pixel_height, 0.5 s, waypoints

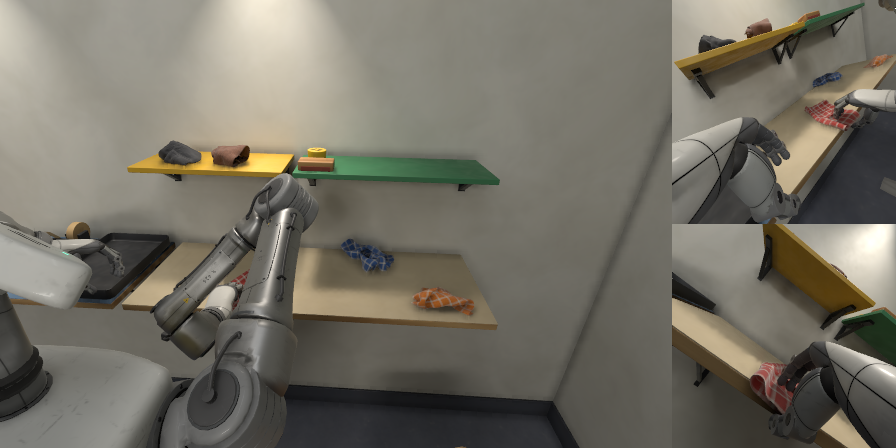R -287 619 766, 4 79 61, 5 -61 79, 41, tips 14 22 134, 25 79 135, 7 80 135, -12 80 132. L -571 501 722, 27 96 5, -48 18 -86, 50, tips 13 -18 134, 25 -83 136, 6 -84 135, -11 -84 132. Base. Camera 622, 1 42 91, 100 -2 0

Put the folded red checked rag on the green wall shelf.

R229306002499500500499t500500500i500501500m500501500r500500500 L104279121499499501499t500500501i500500500r500500500 B500499500
